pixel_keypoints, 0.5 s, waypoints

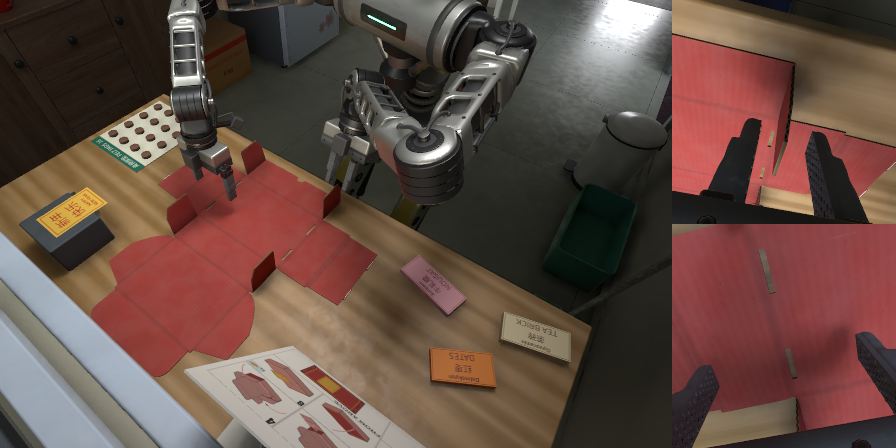R -280 -92 884, -2 65 76, 81 46 -37, 100. L 5 -97 849, -24 79 56, 80 49 -34, 34. Base. Camera 699, 1 -61 -79

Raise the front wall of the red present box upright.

R372401544365443538400477541 L512384538508464529489447530 B500500500
